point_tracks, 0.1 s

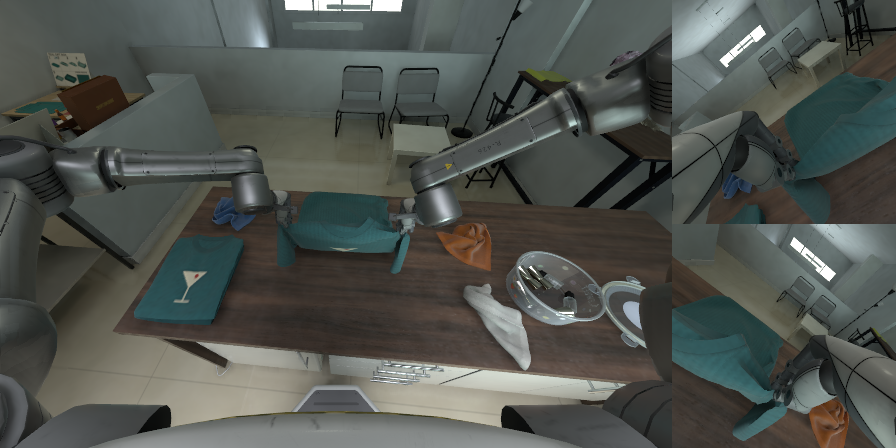R 205 16 691, 0 66 75, 9 -75 65, 0, tips 18 45 134, 27 55 136, 6 54 137, -11 51 132. L -157 -7 709, 0 66 75, -8 75 -66, 0, tips 17 -41 135, 25 -53 135, 7 -53 136, -11 -51 132. Base. Head 0 49. Camera 1633, 0 -66 -75
0: (411.4, 199.7, 0.601)
1: (401.7, 230.8, 0.685)
2: (401.0, 225.8, 0.698)
3: (0.018, 0.045, 0.134)
4: (0.027, 0.055, 0.136)
5: (0.006, 0.054, 0.137)
6: (-0.011, 0.051, 0.132)
10: (278.2, 191.7, 0.619)
11: (284.7, 223.0, 0.703)
12: (286.1, 218.3, 0.716)
13: (0.017, -0.041, 0.135)
14: (0.025, -0.053, 0.135)
15: (0.007, -0.053, 0.136)
16: (-0.011, -0.051, 0.132)
base: (0.000, 0.000, 0.000)
head: (0.001, 0.849)

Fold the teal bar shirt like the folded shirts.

3: (0.023, 0.084, 0.111)
4: (0.018, 0.030, 0.123)
5: (0.005, 0.039, 0.128)
6: (-0.011, 0.052, 0.132)
10: (278.2, 191.7, 0.619)
11: (284.6, 223.0, 0.702)
12: (286.0, 218.3, 0.716)
13: (0.023, -0.084, 0.111)
14: (0.018, -0.029, 0.123)
15: (0.005, -0.038, 0.128)
16: (-0.011, -0.052, 0.132)
head: (0.002, 0.849)
